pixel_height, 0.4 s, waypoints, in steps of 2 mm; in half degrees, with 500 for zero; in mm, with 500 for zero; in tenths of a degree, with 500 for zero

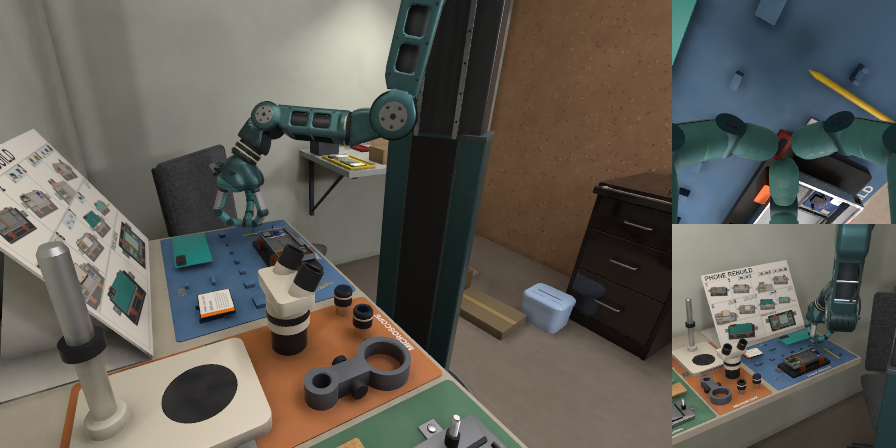R -203 313 737, 0 100 0, 89 0 46, 12, tips 0 -13 136, 13 7 137, -13 7 137. Base. Camera 1160, 1 38 92, 100 -2 0

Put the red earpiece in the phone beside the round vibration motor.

R286236426500499500488t500502499i496498497m504498497
